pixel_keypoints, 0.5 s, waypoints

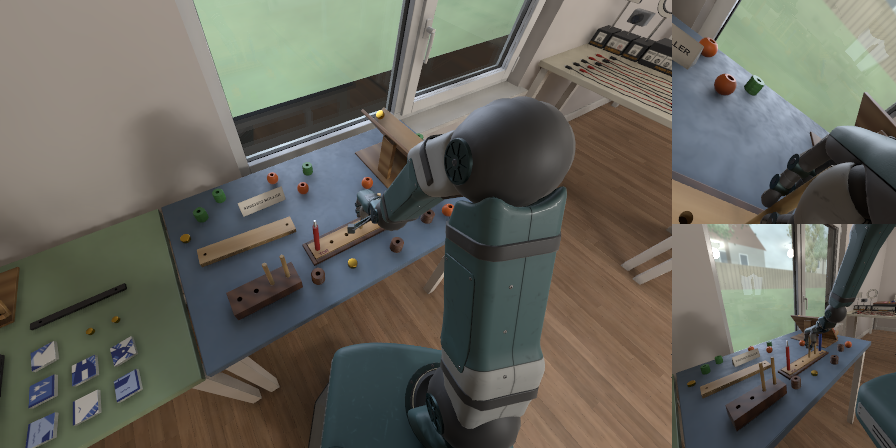R 81 -24 841, -3 46 89, -18 -88 45, 4, tips 15 36 124, 25 54 125, 6 57 125. Base. Camera 1529, 0 -58 -81

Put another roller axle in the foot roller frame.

R534417394529468401526447415t500490501i499513500m501510500 B500500500
